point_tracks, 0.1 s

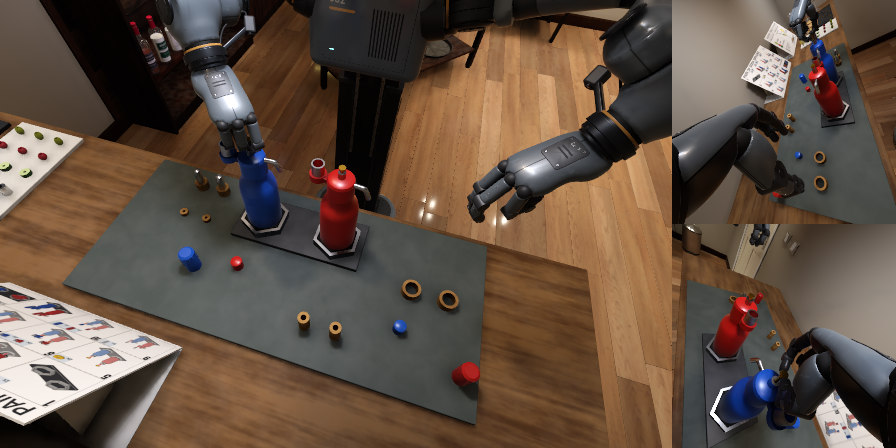R -162 -141 609, -3 57 82, 47 73 -50, 1, tips 16 33 107, 25 57 109, 6 45 65, -13 42 58. L 253 -30 509, -4 55 83, 97 -18 17, 69, tips 17 -4 124, 27 -89 125, 6 -89 125, -13 -41 66. Base. Camera 704, 4 -55 -83
0: (230.6, 84.9, 0.511)
1: (243.7, 141.6, 0.614)
2: (247.6, 148.7, 0.604)
3: (0.016, 0.033, 0.107)
4: (0.025, 0.057, 0.109)
5: (0.006, 0.045, 0.065)
6: (-0.013, 0.042, 0.058)
10: (546.9, 143.5, 0.409)
11: (527.6, 198.0, 0.516)
12: (475.7, 208.0, 0.501)
13: (0.017, -0.004, 0.124)
14: (0.027, -0.089, 0.125)
15: (0.006, -0.089, 0.125)
16: (-0.013, -0.041, 0.066)
base: (0.000, 0.000, 0.000)

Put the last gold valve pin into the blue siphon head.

0: (230.6, 85.9, 0.513)
1: (243.8, 142.3, 0.616)
2: (247.5, 149.1, 0.606)
3: (0.018, 0.036, 0.107)
4: (0.025, 0.053, 0.107)
13: (0.017, -0.003, 0.124)
